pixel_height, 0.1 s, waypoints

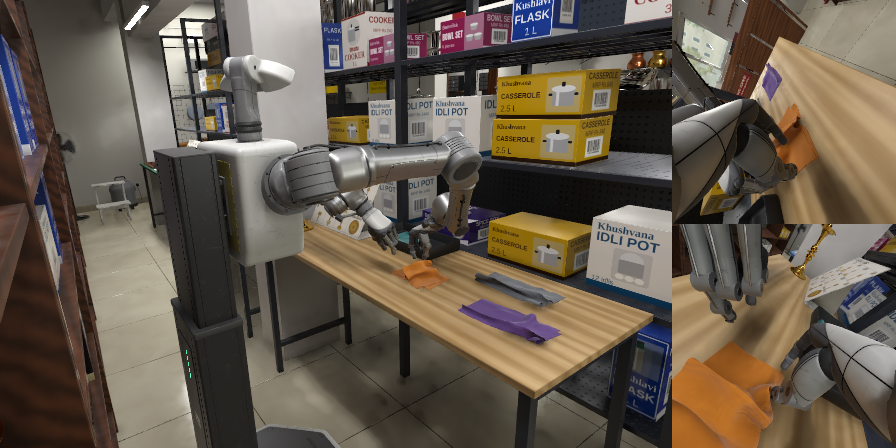R 264 554 1421, -3 100 0, -51 -2 86, 17, tips 15 27 134, 16 74 135, 7 47 80, -11 43 71. L 153 507 1391, 35 91 22, -54 0 84, 20, tips 14 -25 134, 17 -76 135, 7 -47 80, -11 -43 71. Base. Camera 597, -2 28 96, 100 6 0

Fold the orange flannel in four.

R416259030501501498501t500500500i500500500m500500500r500500500 L384248087500500500501t500500500i500500500m500500500r500500500 B500500500
